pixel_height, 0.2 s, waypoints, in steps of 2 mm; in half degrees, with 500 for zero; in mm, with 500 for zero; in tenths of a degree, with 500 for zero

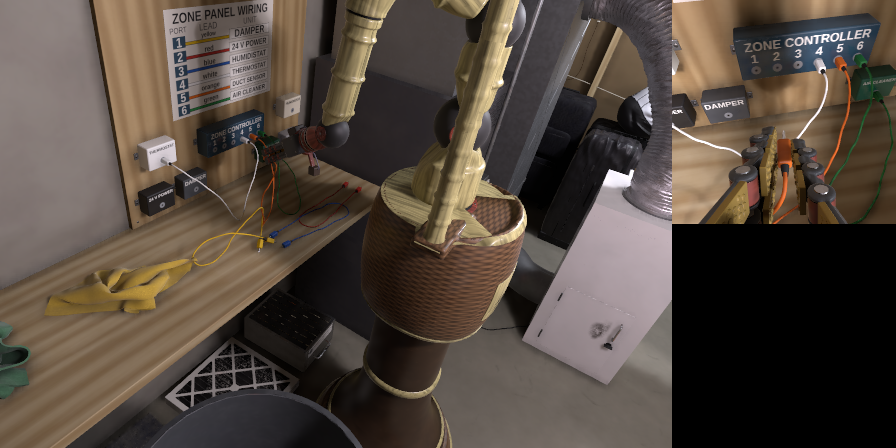R -115 624 1202, -58 59 56, 69 0 72, 13. Base. Camera 1738, 7 58 82, 99 -12 0

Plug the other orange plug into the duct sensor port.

R269136585500499500487 B500500500
